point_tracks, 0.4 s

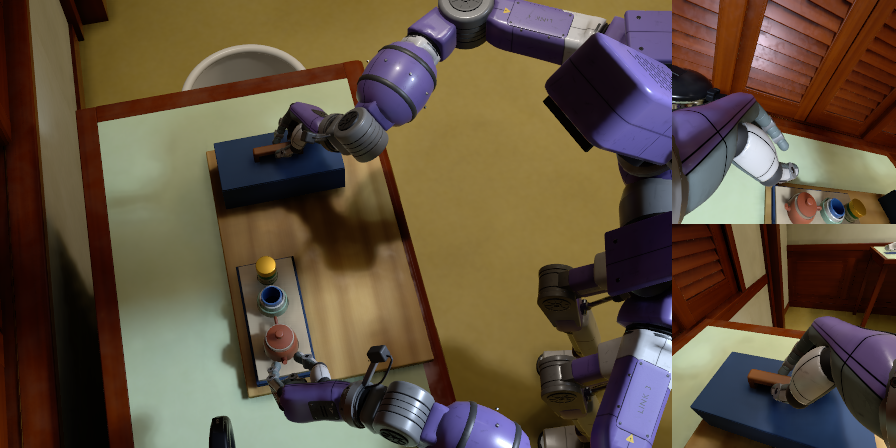R -101 -140 1830, -56 50 66, -20 -86 47, 3, tips 15 33 124, 16 59 125, 7 44 73, -10 40 64. L -71 208 1517, -32 -37 87, 91 -37 18, 10, tips 15 -29 125, 15 -65 125, 6 -43 74, -10 -40 66. Base. Camera 2438, -2 -48 -87
0: (315.1, 106.8, 1.750)
1: (279.6, 150.3, 1.824)
2: (277.4, 139.9, 1.835)
3: (0.015, 0.033, 0.124)
4: (0.016, 0.059, 0.125)
5: (0.007, 0.044, 0.073)
6: (-0.010, 0.040, 0.064)
10: (311.9, 405.8, 1.413)
11: (296.7, 359.2, 1.520)
12: (278.2, 367.0, 1.514)
13: (0.015, -0.029, 0.125)
14: (0.015, -0.065, 0.125)
15: (0.006, -0.043, 0.074)
16: (-0.010, -0.040, 0.066)
base: (0.000, 0.000, 0.000)

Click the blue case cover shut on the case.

0: (314.3, 97.3, 1.720)
1: (278.9, 143.0, 1.793)
2: (276.2, 133.9, 1.803)
3: (0.018, 0.060, 0.113)
4: (0.021, 0.033, 0.113)
5: (0.007, 0.044, 0.069)
6: (-0.010, 0.040, 0.060)
10: (312.0, 405.8, 1.412)
11: (296.7, 359.2, 1.520)
12: (278.3, 367.0, 1.514)
13: (0.016, -0.030, 0.125)
16: (-0.010, -0.040, 0.065)
